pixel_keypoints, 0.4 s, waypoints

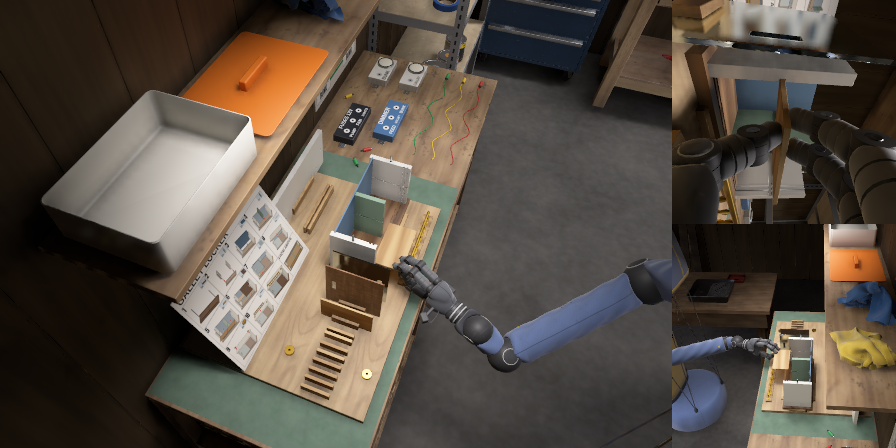R 185 121 1442, -71 -60 36, 5 -55 -83, 0, tips 0 -11 176, 15 11 177, -15 11 177. Base. Camera 1332, -1 -61 -79

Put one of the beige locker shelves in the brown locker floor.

R593602501t500523488i500479490m500479489
